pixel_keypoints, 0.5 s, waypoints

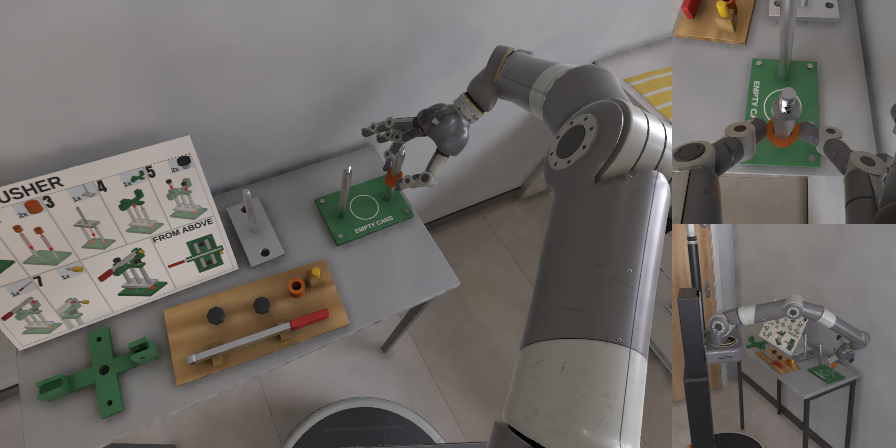R 133 -113 865, -65 59 48, -42 -81 42, 29, tips 0 -29 175, 30 110 168, 0 24 178, -30 111 168. Base. Camera 804, 7 -49 -87

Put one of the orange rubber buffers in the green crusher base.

R593397574557457571550439563t500502499i500500500m500496499r500500500 B500500500
